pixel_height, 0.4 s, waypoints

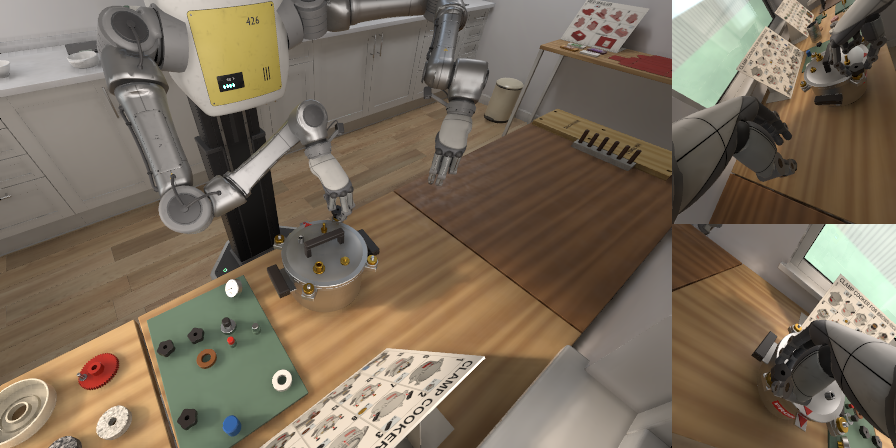R 15 543 595, 1 100 1, 54 0 -84, 25, tips 15 29 134, 26 70 135, 7 71 135, -11 46 60. L 268 471 655, 0 100 0, 30 0 96, 32, tips 15 -27 135, 26 -74 136, 7 -75 136, -11 -43 71. Base. Camera 703, 1 71 71, 100 -2 0

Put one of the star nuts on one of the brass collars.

R337209158500526501487t500499500i500501500m500501500r500499502 L435173232500500500499t500500500m500500500r500500500 B500500500
